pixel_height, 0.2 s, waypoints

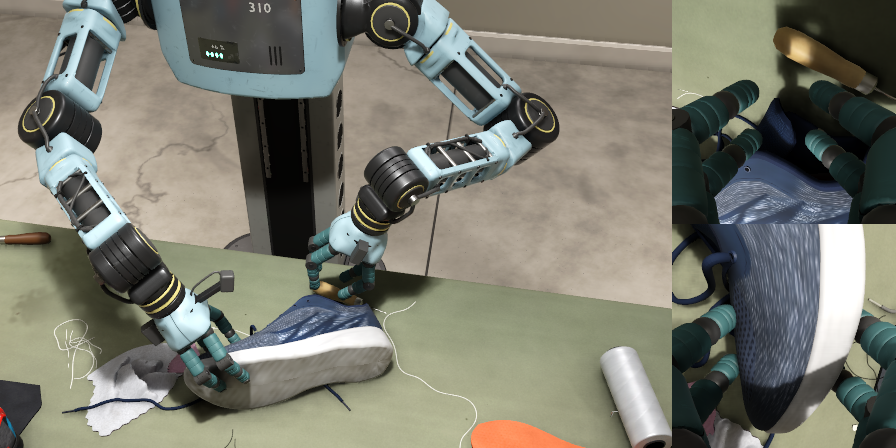R -172 896 633, 49 87 -12, 23 -26 -94, 58, tips 19 -35 131, 19 39 131, -19 28 131, -19 -37 131. L -27 895 787, -42 91 0, 90 42 -8, 30, tips 19 23 131, 19 -23 131, -19 -23 131, -19 23 131. Camera 967, -2 70 71, 100 2 0

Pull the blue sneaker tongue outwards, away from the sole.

R226362071500500500485t500521496i500467492m500468487r500533491 L325287054500500500499t500500499i500500501m500500501r500500501
